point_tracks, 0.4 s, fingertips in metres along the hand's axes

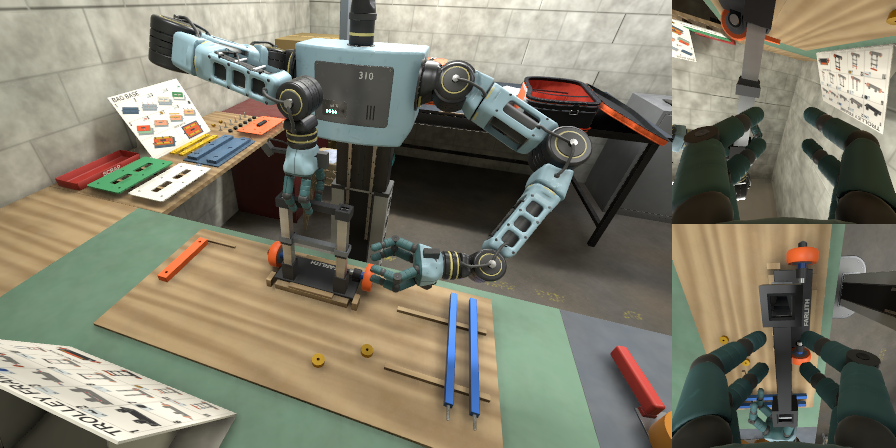R -66 -49 709, -1 81 59, 34 -55 76, 32, tips 19 -24 131, 19 24 131, -19 24 131, -19 -25 131. L 88 84 688, -99 -2 10, -8 75 -66, 37, tips 18 26 131, 19 -27 131, -19 -27 131, -19 27 131. Base. Camera 652, 3 -81 -58
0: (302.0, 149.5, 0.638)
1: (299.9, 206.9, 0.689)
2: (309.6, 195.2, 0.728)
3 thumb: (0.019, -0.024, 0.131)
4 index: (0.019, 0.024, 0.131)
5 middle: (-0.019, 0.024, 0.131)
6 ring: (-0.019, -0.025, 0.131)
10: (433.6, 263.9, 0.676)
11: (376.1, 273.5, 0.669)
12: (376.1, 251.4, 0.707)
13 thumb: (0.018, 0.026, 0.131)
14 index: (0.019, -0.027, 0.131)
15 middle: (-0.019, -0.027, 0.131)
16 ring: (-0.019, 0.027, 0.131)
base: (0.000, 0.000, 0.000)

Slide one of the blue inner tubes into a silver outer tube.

0: (301.1, 131.3, 0.616)
1: (297.0, 194.2, 0.660)
2: (310.9, 178.7, 0.714)
3 thumb: (0.019, -0.034, 0.131)
4 index: (0.019, 0.034, 0.131)
5 middle: (-0.019, 0.034, 0.131)
6 ring: (-0.019, -0.034, 0.131)
10: (455.3, 276.0, 0.626)
11: (397.3, 298.9, 0.650)
12: (393.4, 278.6, 0.671)
13 thumb: (0.018, 0.019, 0.131)
14 index: (0.019, -0.020, 0.131)
15 middle: (-0.019, -0.019, 0.131)
16 ring: (-0.019, 0.020, 0.131)
